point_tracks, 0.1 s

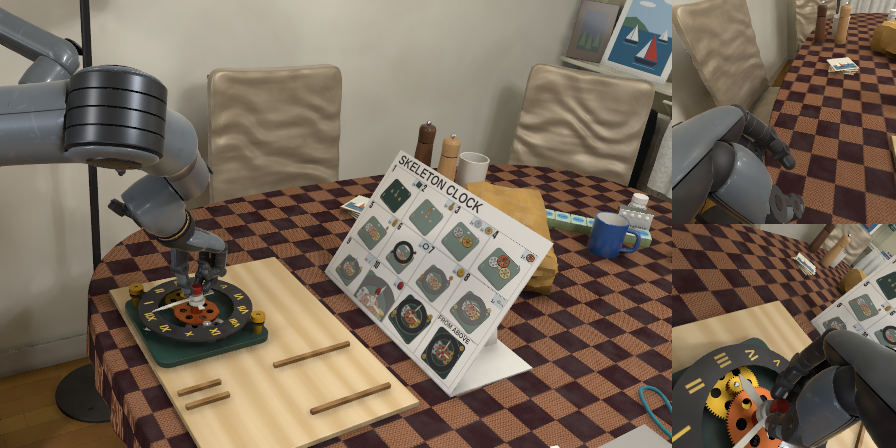R -242 104 1183, -10 90 43, 60 -29 74, 13, tips 17 30 124, 25 60 125, 6 60 125, -13 40 67. L -426 -119 1401, 36 92 14, -38 28 -88, 13, tips 16 -26 123, 25 -67 125, 6 -43 74, -13 -40 67. Base. Camera 736, 11 -89 -44
0: (195.5, 221.0, 1.131)
1: (187.6, 286.9, 1.171)
2: (201.9, 280.0, 1.195)
3: (0.017, 0.030, 0.124)
4: (0.025, 0.060, 0.125)
5: (0.006, 0.060, 0.125)
6: (-0.013, 0.040, 0.067)
10: (102.8, 109.0, 1.385)
11: (121.2, 166.3, 1.387)
12: (131.7, 163.1, 1.416)
13: (0.016, -0.026, 0.123)
14: (0.025, -0.067, 0.125)
15: (0.006, -0.043, 0.074)
16: (-0.013, -0.040, 0.067)
base: (0.000, 0.000, 0.000)

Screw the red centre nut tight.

0: (195.5, 221.1, 1.131)
1: (189.2, 284.4, 1.179)
2: (200.5, 282.5, 1.188)
3: (0.018, 0.041, 0.122)
4: (0.025, 0.057, 0.124)
5: (0.006, 0.055, 0.123)
6: (-0.013, 0.040, 0.064)
10: (102.7, 108.9, 1.385)
11: (121.1, 166.3, 1.386)
12: (131.7, 162.9, 1.416)
15: (0.006, -0.043, 0.075)
